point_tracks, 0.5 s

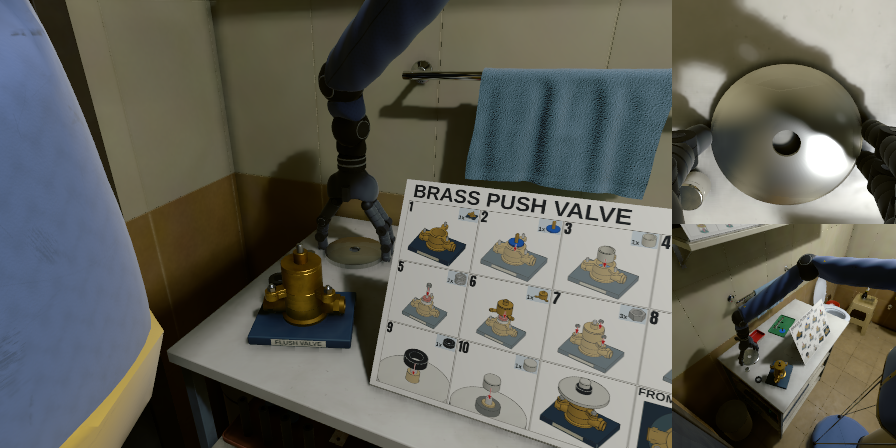R 40 46 980, 4 91 42, 94 11 -33, 130, tips 0 -75 180, 15 77 181, -15 78 181. Camera 1276, -4 -91 -42
0: (351.6, 193.4, 0.930)
1: (321.9, 239.3, 1.005)
2: (385.5, 247.6, 0.956)
3: (0.000, -0.075, 0.180)
4: (0.015, 0.077, 0.181)
5: (-0.015, 0.078, 0.181)

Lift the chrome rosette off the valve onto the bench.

0: (330.6, 172.4, 0.918)
1: (311.1, 218.0, 1.006)
2: (357.9, 231.2, 0.927)
3: (0.000, -0.065, 0.180)
4: (0.015, 0.069, 0.181)
5: (-0.015, 0.071, 0.181)
